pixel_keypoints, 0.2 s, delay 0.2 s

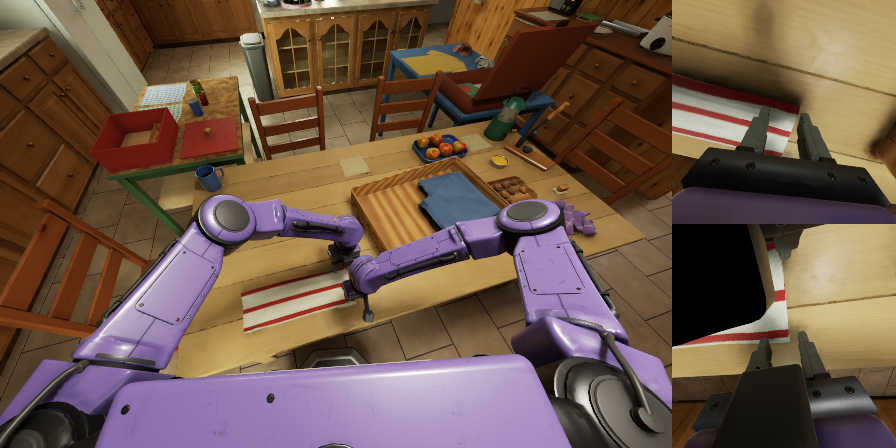R 61 236 735, -9 54 84, 95 -22 24, 40. L 19 151 794, -6 64 77, 95 -20 24, 40. Base. Camera 784, 0 -57 -82

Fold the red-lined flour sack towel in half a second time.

R521592535507612530523605529 L510541526514564524498570526 B500500500
